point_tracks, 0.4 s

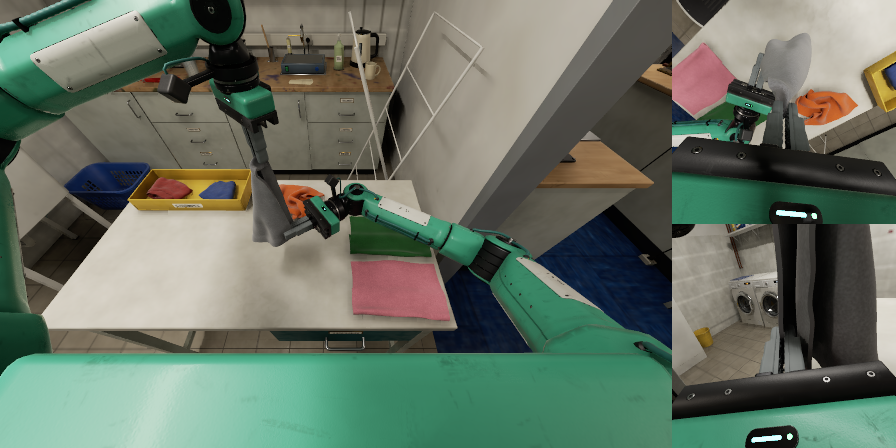R -120 22 560, -84 43 -34, -55 -65 52, 3. L -146 -134 430, 0 62 78, -70 -56 44, 4. Base. Head 0 52. Camera 1517, 0 -62 -79
0: (327.7, 211.7, 0.601)
1: (289.2, 234.8, 0.554)
2: (285.2, 228.7, 0.566)
10: (237.7, 84.1, 0.336)
11: (255.5, 150.6, 0.436)
12: (262.5, 155.9, 0.425)
base: (0.000, 0.000, 0.000)
head: (-0.001, 0.901)

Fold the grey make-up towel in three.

0: (327.8, 211.6, 0.600)
1: (288.9, 234.4, 0.555)
2: (285.4, 229.0, 0.565)
10: (237.6, 84.0, 0.336)
11: (256.0, 151.0, 0.435)
12: (261.7, 155.4, 0.426)
head: (0.000, 0.901)
